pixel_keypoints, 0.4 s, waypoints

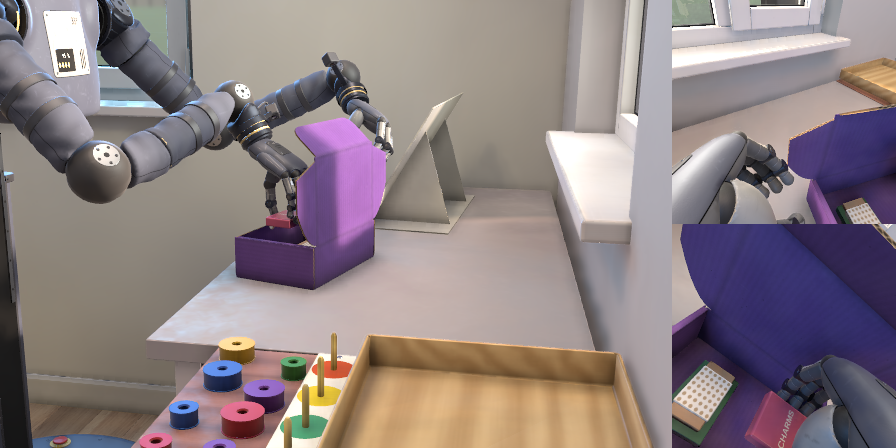R -82 -18 1481, 0 97 23, 89 11 -44, 46, tips 15 15 124, 22 77 125, 3 76 126, -12 76 121, -27 72 109. L 47 -134 1651, -28 89 -35, -89 -11 45, 28, tips 15 -26 124, 21 -68 125, 4 -68 125, -12 -69 122, -28 -71 109. Base. Camera 436, 0 -97 -24

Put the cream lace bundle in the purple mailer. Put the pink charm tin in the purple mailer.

R460421503448517501473522505t500515498i500493499m501495499r500498500l500500500 L539322500513397499532398501t500500500i500500500m500500500r500499500l500499500 B500500499
